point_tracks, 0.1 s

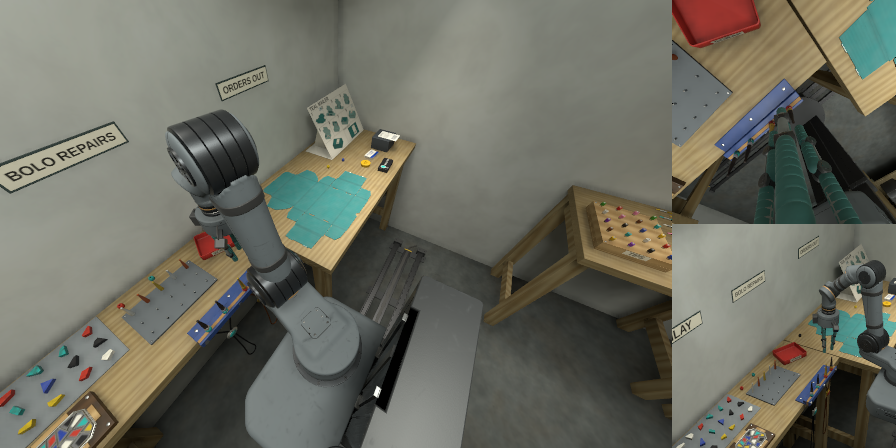R -303 88 718, 0 65 76, 50 -66 57, 34. Base. Camera 1598, 0 -66 -75
0: (225.8, 226.4, 0.627)
1: (233.0, 257.0, 0.702)
2: (245.7, 244.6, 0.733)
base: (0.000, 0.000, 0.000)

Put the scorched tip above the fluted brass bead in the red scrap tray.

0: (235.4, 231.6, 0.637)
1: (242.5, 260.5, 0.714)
2: (253.1, 249.6, 0.741)
